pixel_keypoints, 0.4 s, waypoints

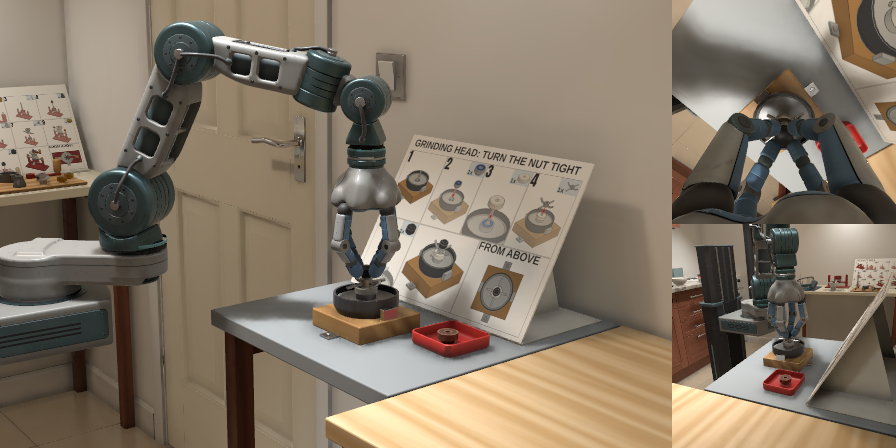R 48 65 1587, 0 97 22, 66 16 -73, 20, tips 0 -19 157, 20 0 157, 0 20 157, -19 0 157. Base. Camera 523, 0 -97 -22

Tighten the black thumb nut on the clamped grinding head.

R529448500530557498528563502t500515493i477500488m500480489r522500488 B500500500
